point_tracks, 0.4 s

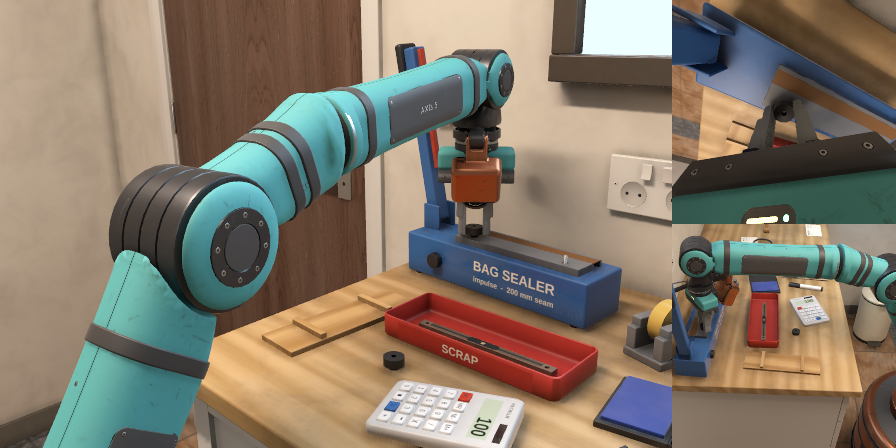R 214 3 1051, 3 96 29, 98 2 -19, 25. Base. Camera 417, -4 -96 -29
0: (475.3, 148.3, 1.015)
1: (458.5, 224.6, 1.055)
2: (488.2, 225.3, 1.046)
base: (0.000, 0.000, 0.000)

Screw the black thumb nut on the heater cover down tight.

0: (475.7, 148.7, 1.016)
1: (467.2, 224.6, 1.056)
2: (480.0, 225.9, 1.047)
